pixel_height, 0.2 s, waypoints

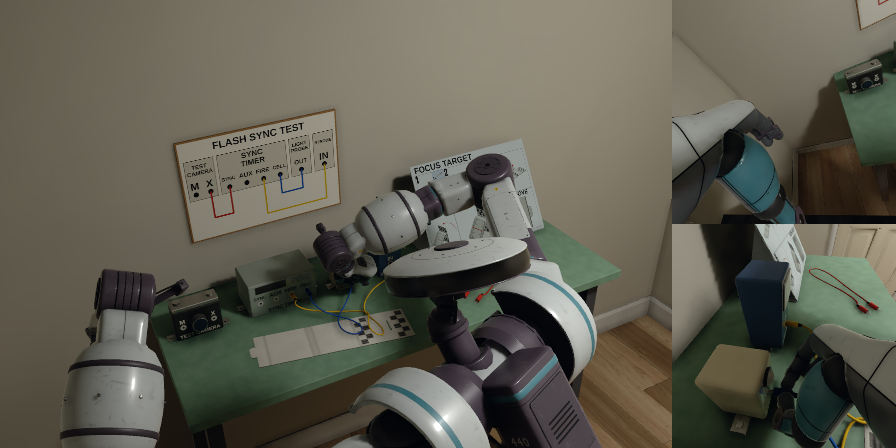R -21 1126 1596, -29 87 40, 93 16 32, 0, tips 24 44 133, 27 68 136, 9 56 78. L -436 836 959, 0 100 0, 72 0 -69, 119, tips 22 14 152, 30 -130 154, 6 -130 154. Base. Camera 1162, -3 50 86, 100 6 0

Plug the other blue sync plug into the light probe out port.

R349281034500500500500t504518490i504483488m500499499 L127362325 B500500500
